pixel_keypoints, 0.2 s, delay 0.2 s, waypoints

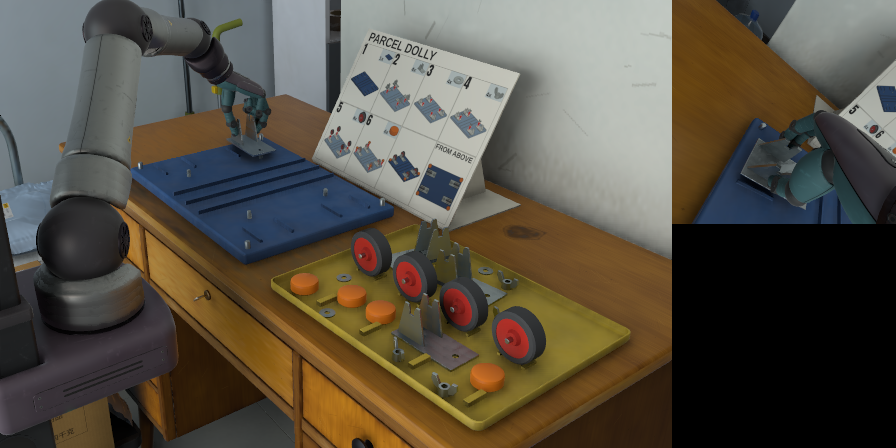R -193 -205 1745, 2 91 41, 83 -24 51, 32, tips 15 23 124, 24 70 126, 6 70 126, -10 43 55, -22 42 51. Base. Camera 661, 0 -90 -44

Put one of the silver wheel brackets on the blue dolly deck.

R405280503401365505417361501t504534487i498482495m500482493r500500500l501499501 B501500500
